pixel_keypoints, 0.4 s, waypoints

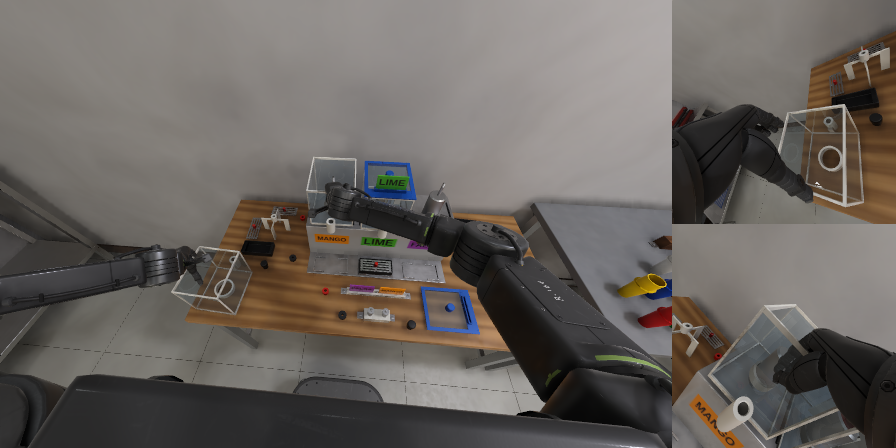R -17 -68 729, -5 38 92, -15 -92 37, 0, tips 13 35 104, 17 45 105, 3 42 105, -10 40 102, -23 41 91. L -399 126 652, 0 62 79, 54 66 -52, 81, tips 13 10 103, 18 -89 104, 3 -90 105, -11 -90 102, -24 -88 86. Base. Head 5 52. Camera 845, 0 -62 -79

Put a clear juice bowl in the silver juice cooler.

R495441512494474511493466511t501539472i498477487m502489494r502494497l500500500 L337530500
